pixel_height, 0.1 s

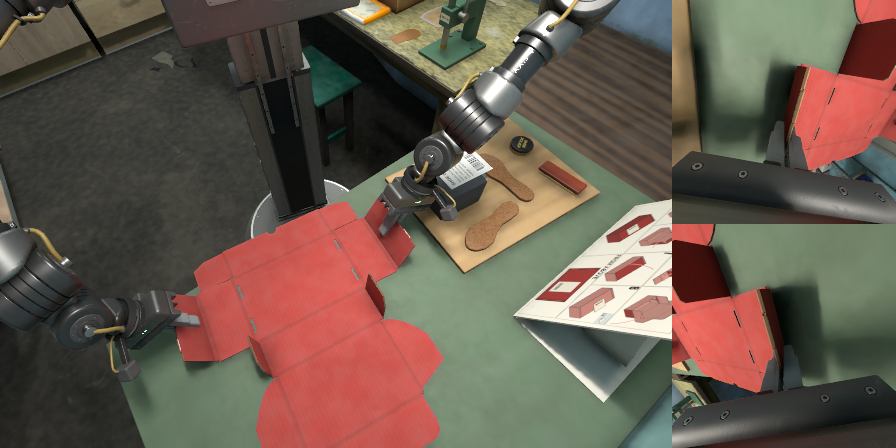R -319 690 221, 42 88 22, -78 47 -41, 3. L 75 690 424, -42 88 -22, -79 -47 -41, 2. Base. Camera 727, -4 84 54, 100 5 0

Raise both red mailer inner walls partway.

R189322040500500500497 L386227040500500500498 B500500500
